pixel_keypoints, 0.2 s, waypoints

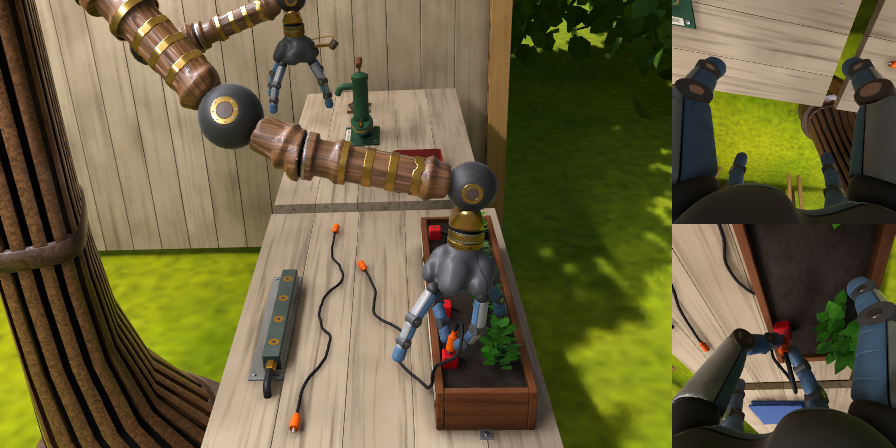R 206 202 1330, -5 93 36, 51 34 -79, 11, tips 0 -16 179, 115 0 177, 2 14 177, -116 0 177. L -106 -369 2192, 6 89 46, 78 24 -58, 195, tips 0 110 179, 110 0 179, 0 -110 179, -110 0 179. Base. Camera 1731, -6 -89 -46

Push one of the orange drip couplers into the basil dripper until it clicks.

R622579500611667497618674503t500521487i500500500m497474483r499500500 L460248500491318500436301500 B500500500
